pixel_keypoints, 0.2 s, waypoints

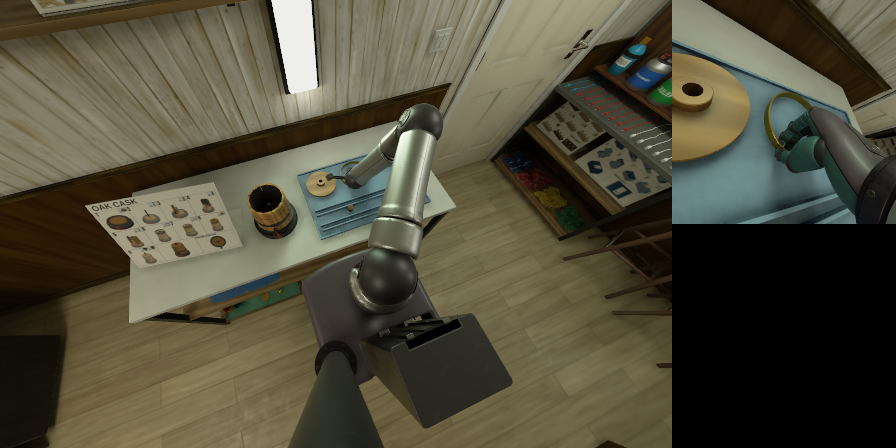R 69 -190 1083, 1 41 91, 10 -91 41, 0, tips 15 40 124, 20 54 125, 4 51 125, -13 50 122, -27 51 110. Base. Camera 918, 0 -43 -90

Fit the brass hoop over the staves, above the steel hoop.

R514419475513440485513433482t501516494i500491497m500498498r501497499l500501500
